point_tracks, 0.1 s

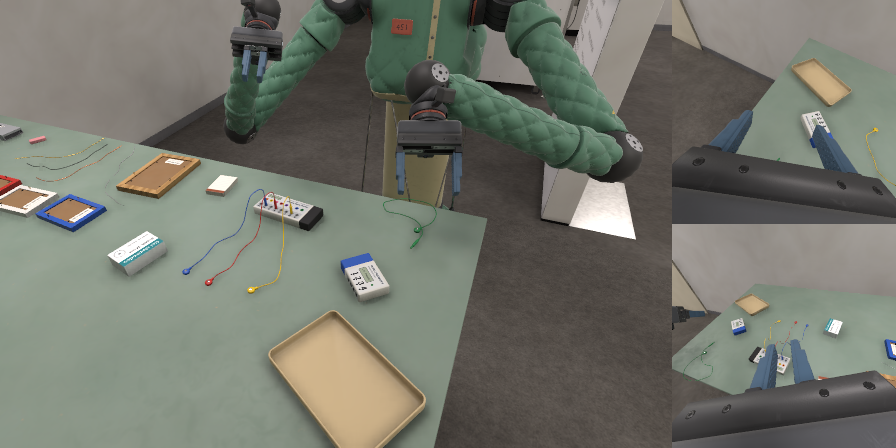R -181 -322 865, -2 90 -44, -99 -7 -9, 20. L 163 -65 706, -6 96 -26, -99 -3 11, 84. Camera 1352, -3 -78 -62
0: (257.6, 35.8, 0.918)
1: (260.9, 75.1, 0.867)
2: (242.3, 73.2, 0.863)
10: (427.0, 125.4, 0.737)
11: (397.5, 185.8, 0.711)
12: (457.5, 186.9, 0.700)

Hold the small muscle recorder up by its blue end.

0: (260.1, 36.1, 0.908)
1: (258.0, 76.7, 0.857)
2: (239.9, 75.0, 0.859)
10: (395.9, 136.3, 0.753)
11: (372.9, 198.0, 0.722)
12: (430.4, 195.1, 0.721)
